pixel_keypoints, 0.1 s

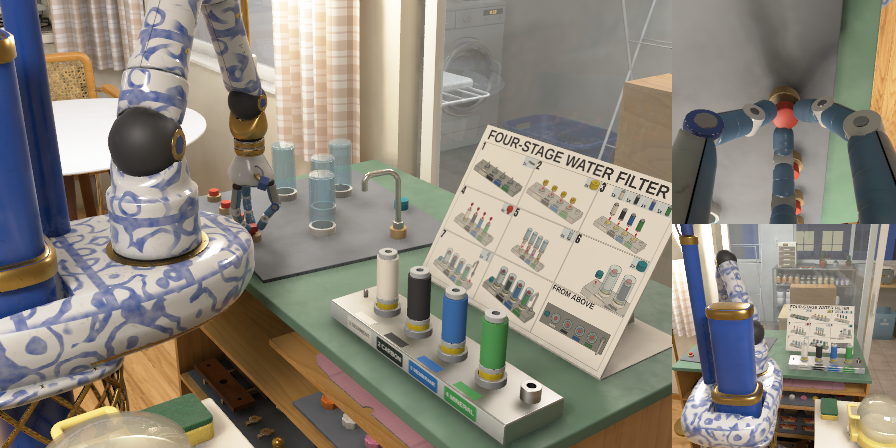R -168 -2 1608, 0 92 39, -99 -6 14, 16, tips 0 -15 146, 15 9 146, -13 7 146. Base. Camera 659, -1 -92 -38

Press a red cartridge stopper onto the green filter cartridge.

R414403496422489496412487495t500509495i487493493m512494493 B500500500
